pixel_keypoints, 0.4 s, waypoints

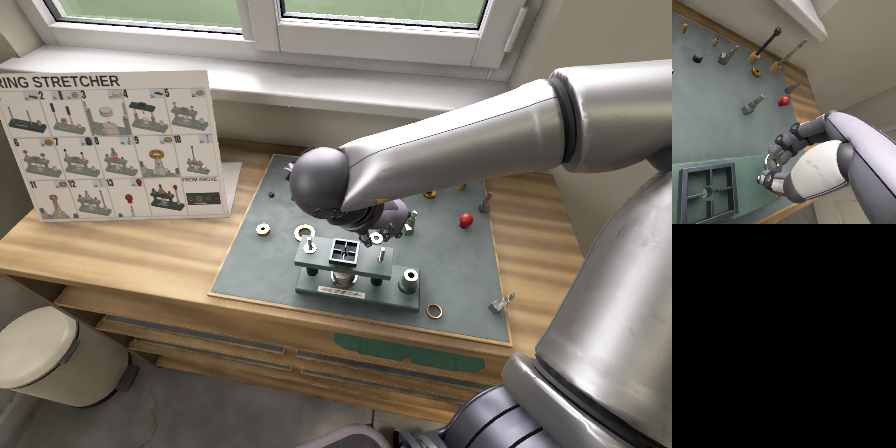R 64 20 491, 0 62 78, 85 -42 33, 15, tips 12 24 104, 20 52 106, 6 53 105, -8 36 48. Base. Head -20 51. Camera 1348, 0 -63 -78

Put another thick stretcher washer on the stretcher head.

R558447480542534488552527477t500507498i499496499m500498499r500500500 B500500500
